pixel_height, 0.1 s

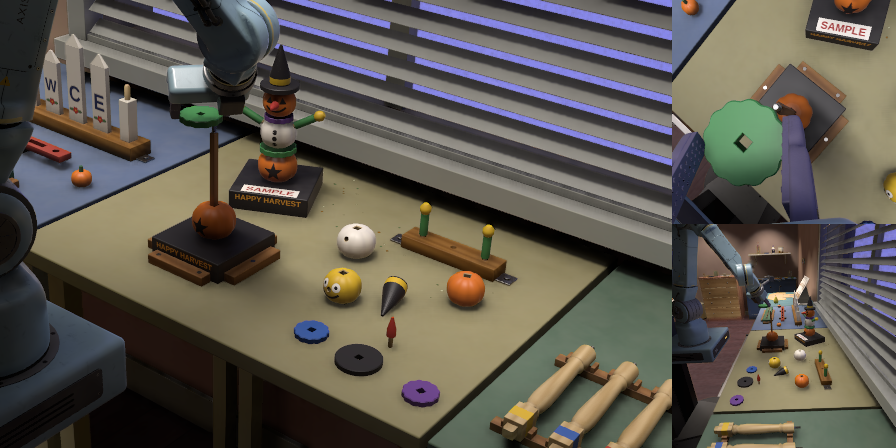R -127 577 1431, -16 77 62, 97 0 24, 58. Camera 817, 2 46 89, 100 -5 0

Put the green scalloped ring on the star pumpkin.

R229106236500501500491
